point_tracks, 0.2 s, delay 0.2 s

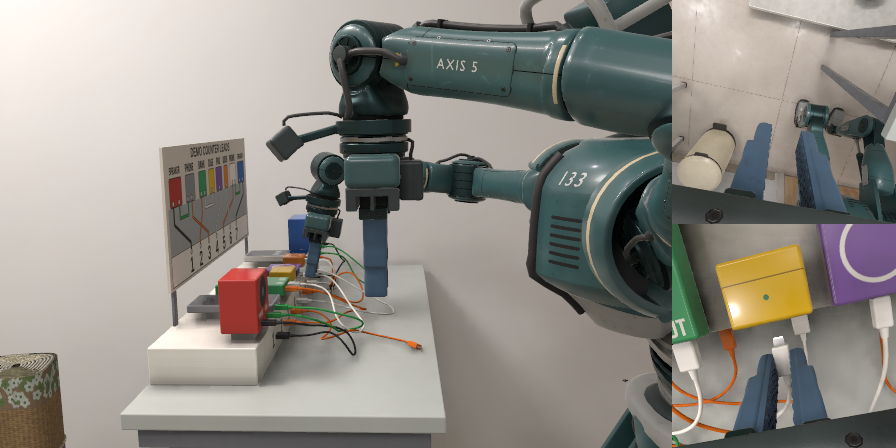R -49 94 1430, -17 97 16, 9 -15 98, 12. L 39 53 677, 3 99 14, 9 -15 99, 22. Base. Camera 392, -3 -99 -14
0: (320.3, 211.4, 1.411)
1: (309.4, 271.2, 1.414)
2: (311.4, 267.8, 1.446)
10: (372.9, 152.7, 0.660)
11: (376.2, 274.2, 0.697)
12: (374.7, 283.9, 0.657)
base: (0.000, 0.000, 0.000)

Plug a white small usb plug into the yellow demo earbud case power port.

0: (316.3, 211.6, 1.412)
1: (305.4, 270.6, 1.421)
2: (306.8, 268.6, 1.441)
